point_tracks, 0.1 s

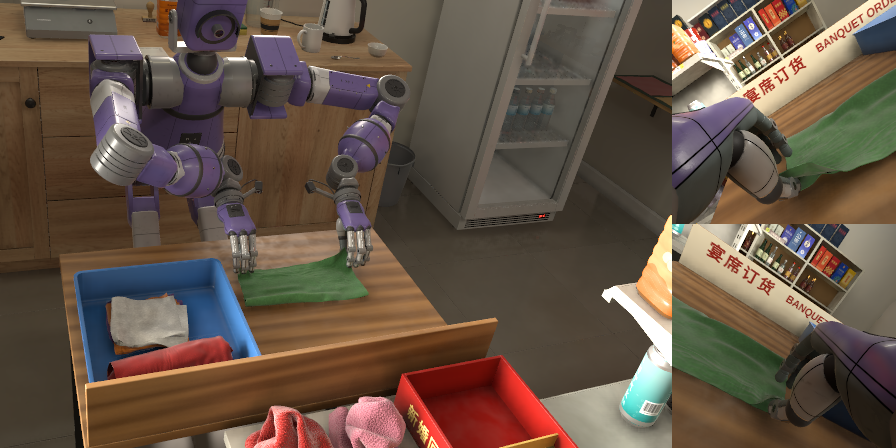R -197 91 1526, 5 99 16, 36 13 -92, 23, tips 15 28 124, 21 65 125, 4 66 126, -13 66 122. L 29 83 1606, -5 99 12, -37 -13 92, 26, tips 15 -26 124, 21 -67 125, 4 -67 125, -13 -68 121. Base. Camera 927, 16 -84 -52
0: (241.7, 210.2, 1.507)
1: (243.1, 262.3, 1.546)
2: (247.8, 266.0, 1.507)
3: (0.015, 0.028, 0.124)
4: (0.021, 0.065, 0.125)
5: (0.004, 0.066, 0.126)
6: (-0.013, 0.066, 0.122)
10: (350.1, 207.5, 1.591)
11: (343.6, 257.2, 1.627)
12: (351.2, 260.8, 1.585)
13: (0.015, -0.026, 0.124)
14: (0.021, -0.067, 0.125)
15: (0.004, -0.067, 0.125)
16: (-0.013, -0.068, 0.121)
base: (0.000, 0.000, 0.000)

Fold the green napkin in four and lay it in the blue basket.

0: (241.2, 207.3, 1.508)
1: (242.7, 259.5, 1.546)
2: (247.4, 263.0, 1.507)
3: (0.015, 0.027, 0.124)
4: (0.021, 0.066, 0.126)
5: (0.004, 0.067, 0.126)
6: (-0.013, 0.065, 0.122)
10: (349.4, 203.8, 1.593)
11: (343.0, 253.6, 1.629)
12: (350.6, 257.0, 1.586)
15: (0.004, -0.068, 0.125)
16: (-0.013, -0.068, 0.122)
